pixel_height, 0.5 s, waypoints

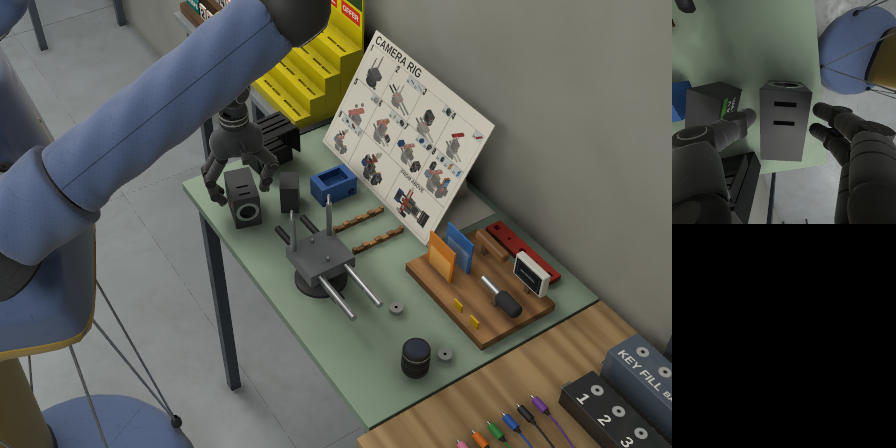R -214 1264 1401, 0 100 0, -96 0 -30, 73, tips 0 -48 177, 15 47 178, -15 47 178. Base. Camera 1342, -1 70 71, 100 1 0

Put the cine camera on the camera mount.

R241187078500500500483t500509500i500491500m500491500 B500500500
